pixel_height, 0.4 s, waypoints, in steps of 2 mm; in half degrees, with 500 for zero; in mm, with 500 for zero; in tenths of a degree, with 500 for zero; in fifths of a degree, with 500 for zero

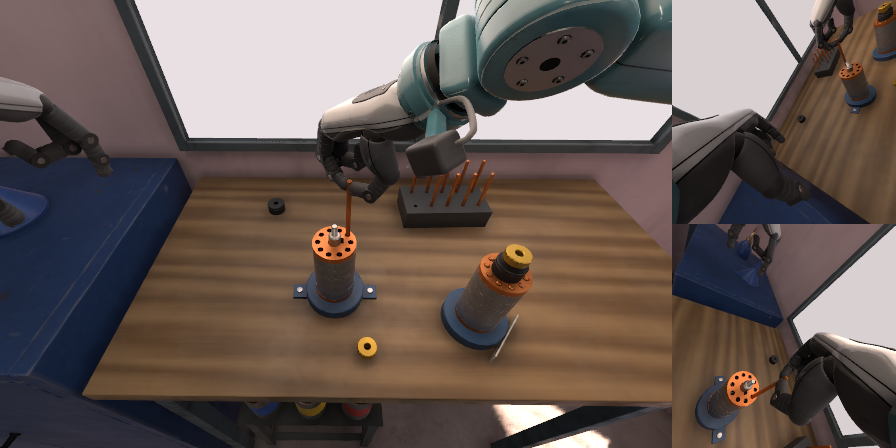R 15 219 265, -5 100 7, -73 -8 68, 0, tips 18 36 106, 19 52 108, 6 45 63. L -283 189 235, 0 100 0, -52 0 -86, 48, tips 15 -3 124, 15 -90 125, 6 -44 74. Base. Head 1 46. Camera 1267, 0 72 69, 100 0 0

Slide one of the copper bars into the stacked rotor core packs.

R347217501500500501501t501506498i501495497m500500500 L058186539500500500501t500501500i500500500m500500499 B500500500
